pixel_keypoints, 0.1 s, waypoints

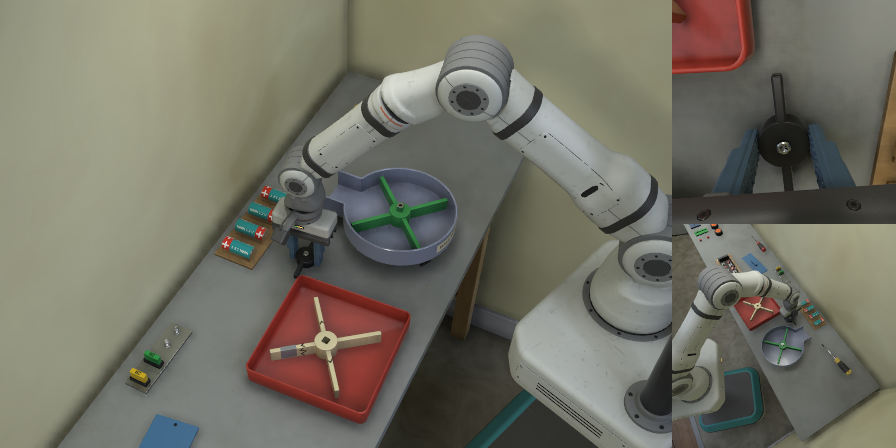R -57 59 1615, 0 66 75, -93 -28 24, 39. Base. Camera 1268, 0 -66 -75

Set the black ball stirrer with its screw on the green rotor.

R467474493482544495456532494 B499500500
